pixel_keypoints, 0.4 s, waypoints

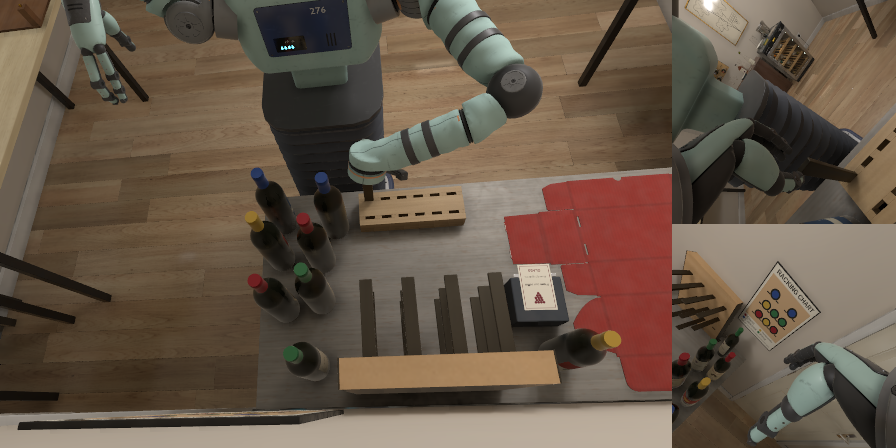R -318 -231 636, 12 39 91, 2 92 -39, 81, tips 13 -10 103, 18 89 104, 3 90 105. L 72 -142 1035, -2 39 92, 2 92 -39, 26, tips 13 -20 104, 18 -59 105, 3 -59 105. Base. Camera 1140, -12 -39 -91

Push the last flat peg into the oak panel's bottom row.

R234167500295233500283310500 L534395568530442563530422559t500500500i500499499 B500500500
